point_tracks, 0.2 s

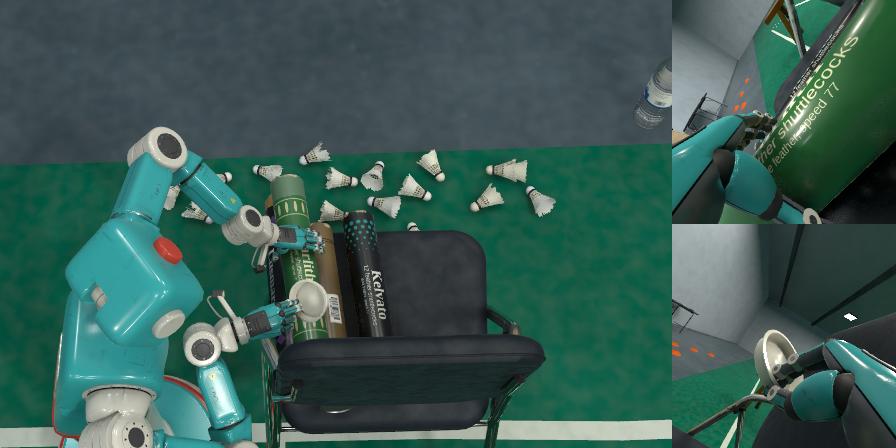R -68 134 1437, 68 -16 71, 65 -31 -69, 0, tips 9 25 81, 15 33 83, 4 35 83, -6 28 38, -15 27 35. L -75 62 1736, 13 47 87, -98 20 4, 63, tips 10 18 76, 14 -80 76, 3 -80 76, -8 -80 75, -19 -77 61. Camera 2087, 2 -47 -88
0: (238.1, 322.6, 1.351)
1: (289.9, 306.3, 1.444)
2: (297.4, 303.3, 1.430)
3: (0.009, 0.025, 0.081)
4: (0.015, 0.033, 0.083)
5: (0.004, 0.035, 0.083)
6: (-0.006, 0.028, 0.038)
7: (-0.015, 0.027, 0.035)
10: (286.3, 226.0, 1.631)
11: (276.8, 258.6, 1.737)
12: (317.9, 250.3, 1.734)
13: (0.010, 0.018, 0.076)
14: (0.014, -0.080, 0.076)
15: (0.003, -0.080, 0.076)
16: (-0.008, -0.080, 0.075)
17: (-0.019, -0.077, 0.061)

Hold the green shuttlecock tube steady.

0: (238.1, 322.5, 1.351)
1: (289.9, 306.3, 1.444)
2: (297.4, 303.3, 1.430)
3: (0.010, 0.034, 0.078)
4: (0.014, 0.029, 0.080)
5: (0.003, 0.030, 0.080)
6: (-0.006, 0.027, 0.037)
7: (-0.014, 0.027, 0.034)
10: (287.2, 228.4, 1.639)
11: (277.7, 260.6, 1.745)
12: (318.6, 252.3, 1.742)
14: (0.014, -0.079, 0.076)
17: (-0.018, -0.078, 0.061)
